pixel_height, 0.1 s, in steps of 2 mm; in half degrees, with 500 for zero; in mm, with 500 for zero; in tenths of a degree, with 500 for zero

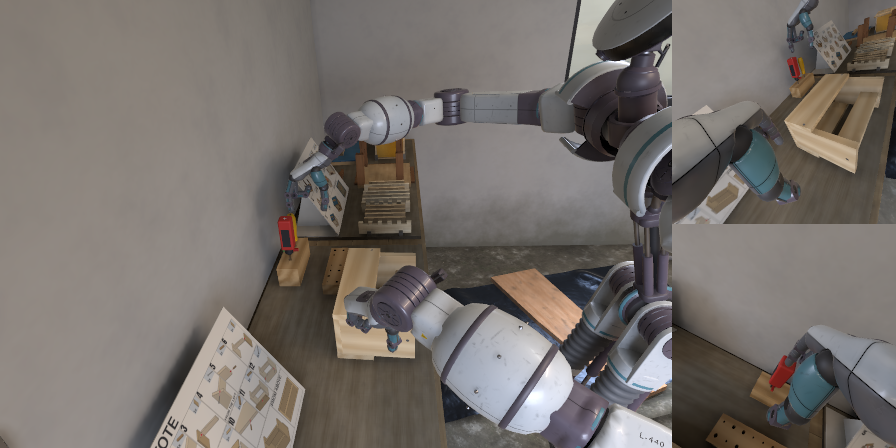R -143 599 1186, -4 99 -16, -100 -3 8, 52, tips 22 9 153, 22 109 155, 8 54 93. L 19 666 693, 8 98 19, 71 8 -70, 48, tips 22 -11 153, 22 -102 155, 9 -55 94. Base. Camera 1704, -5 49 87, 100 9 0

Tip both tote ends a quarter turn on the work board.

R320206550490501501488t500507500i500490500m500500500 L371336509509487497495t500496500i500504500m500500500 B500500500
